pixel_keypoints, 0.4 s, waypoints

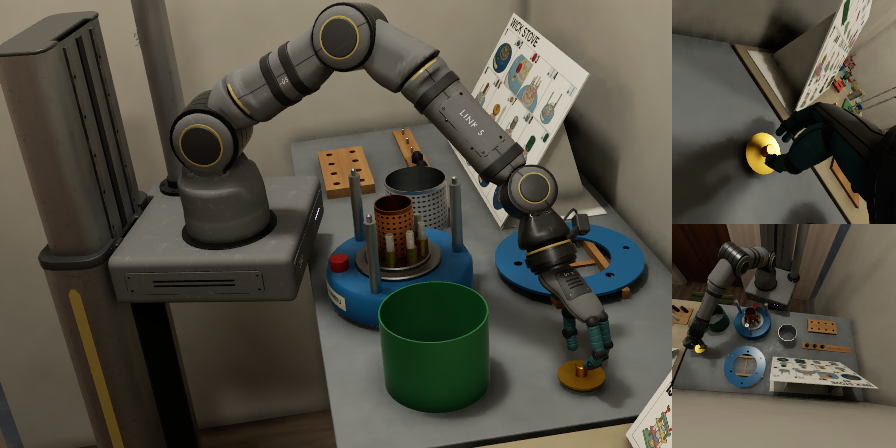R 318 164 1101, 10 88 47, 37 40 -84, 28, tips 12 19 105, 20 60 105, 5 60 105. Base. Camera 734, -10 -88 -46

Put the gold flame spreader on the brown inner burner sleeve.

R746594510735698505752722513t500506500i500496500m500495500 B500500500
